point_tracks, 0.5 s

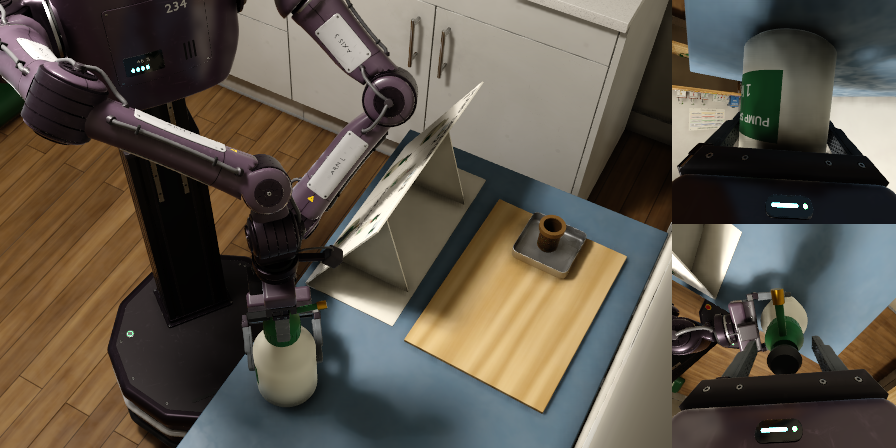R -89 141 1488, 1 62 78, 14 78 -62, 78. L -87 234 1596, 12 94 -31, 99 -10 7, 106. Base. Camera 1487, -1 -62 -79
0: (275.4, 267.3, 1.394)
1: (276.4, 285.8, 1.519)
2: (282.7, 336.9, 1.458)
10: (277.2, 291.2, 1.633)
11: (320.6, 354.2, 1.601)
12: (247.9, 362.6, 1.591)
base: (0.000, 0.000, 0.000)

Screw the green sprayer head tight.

0: (276.8, 278.3, 1.418)
1: (274.1, 306.9, 1.528)
2: (287.7, 334.5, 1.495)
10: (277.2, 291.1, 1.633)
11: (317.8, 354.4, 1.600)
12: (250.8, 362.2, 1.592)
